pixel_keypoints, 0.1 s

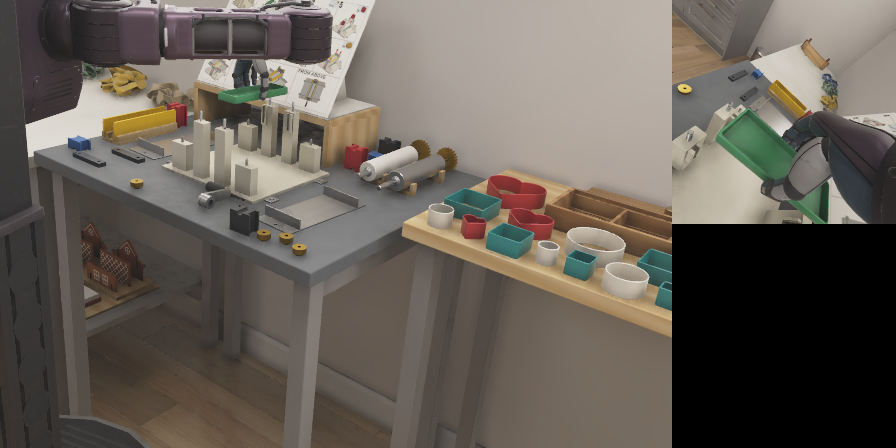R -178 -277 1599, -7 91 40, -79 -29 53, 47, tips 13 8 104, 18 67 105, 3 67 105, -11 67 102, -23 63 92. Base. Camera 1415, 8 -91 -40

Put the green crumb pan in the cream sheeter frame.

R412242513419330516402322510t500519497i500489499m500494499r500498500l500500500 B500500500
